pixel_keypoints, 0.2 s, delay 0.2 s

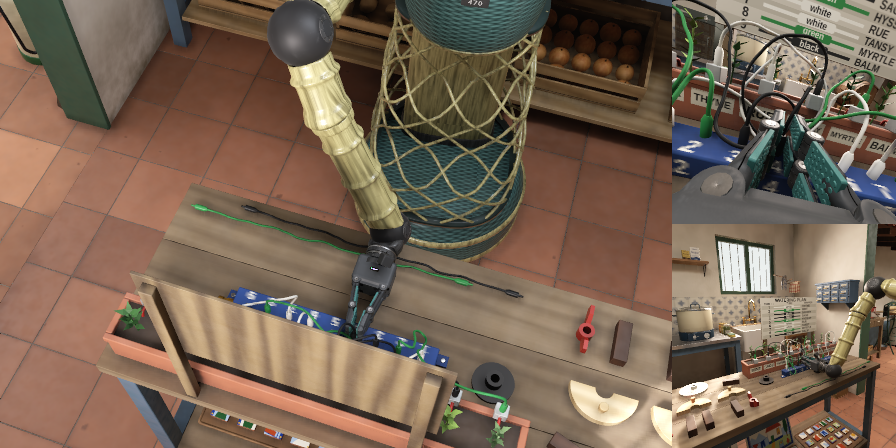R 39 202 1570, -33 82 -47, -94 -27 18, 11. Base. Camera 2308, 0 -52 -85

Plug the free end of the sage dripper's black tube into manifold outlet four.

R537573499534658498503644502 B500500500
